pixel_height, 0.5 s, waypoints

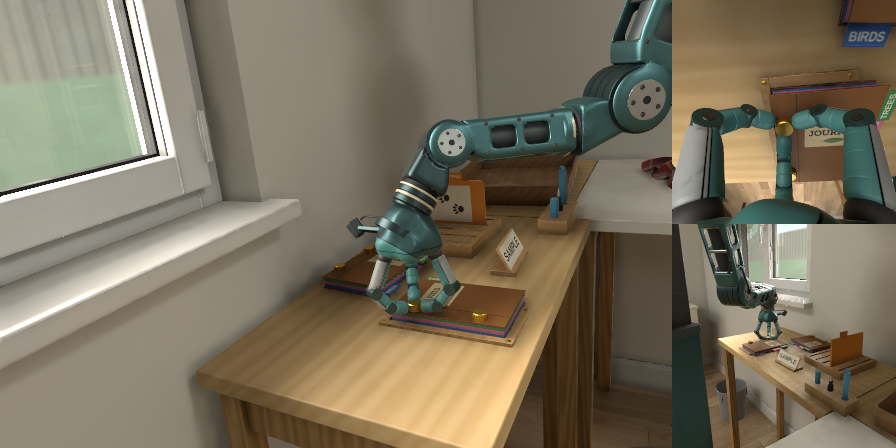R 73 352 696, 0 100 -1, 92 0 40, 22, tips 0 -19 136, 16 9 136, -17 10 136. Base. Camera 374, -4 28 96, 99 12 0

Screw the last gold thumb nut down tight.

R414308022500441500501t500499500i500500500m499501500 B500500500
